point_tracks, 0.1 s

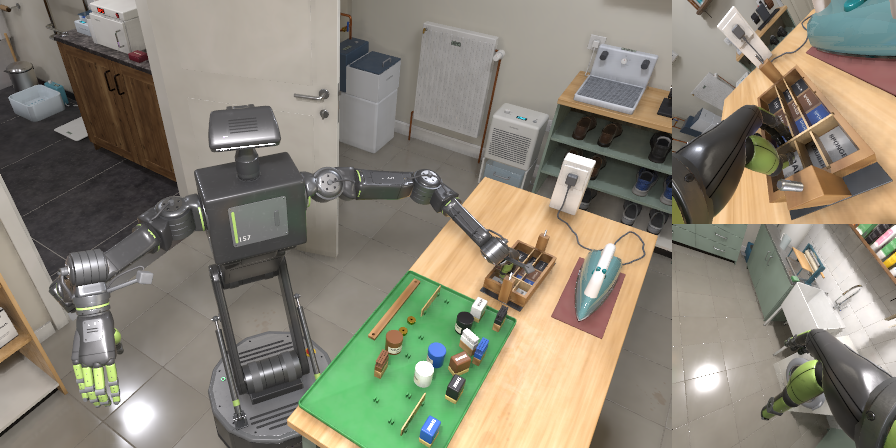R -436 297 1056, -1 77 64, 20 63 -75, 96, tips 15 -12 123, 21 106 124, 4 106 125, -13 107 122, -28 104 102. L 543 162 1708, 6 71 70, -63 57 -53, 14, tips 15 -33 124, 24 -61 125, 6 -61 125, -10 -41 63, -22 -40 58. Base. Camera 1256, 0 -77 -64
0: (98.3, 334.1, 0.980)
1: (118.3, 349.0, 1.100)
2: (111.8, 398.2, 1.013)
3: (0.015, -0.012, 0.123)
4: (0.021, 0.106, 0.124)
5: (0.004, 0.106, 0.125)
6: (-0.013, 0.107, 0.122)
7: (-0.028, 0.104, 0.102)
10: (510.9, 248.1, 1.625)
11: (501.9, 276.9, 1.699)
12: (506.8, 270.5, 1.717)
13: (0.015, -0.033, 0.124)
14: (0.024, -0.061, 0.125)
15: (0.006, -0.061, 0.125)
16: (-0.010, -0.041, 0.063)
17: (-0.022, -0.040, 0.058)
base: (0.000, 0.000, 0.000)

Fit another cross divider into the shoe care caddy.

0: (98.3, 334.0, 0.980)
1: (118.3, 349.0, 1.100)
2: (111.8, 398.0, 1.013)
10: (511.1, 247.5, 1.623)
11: (502.1, 276.3, 1.698)
12: (507.0, 269.8, 1.716)
14: (0.024, -0.062, 0.125)
16: (-0.010, -0.041, 0.065)
17: (-0.021, -0.040, 0.059)
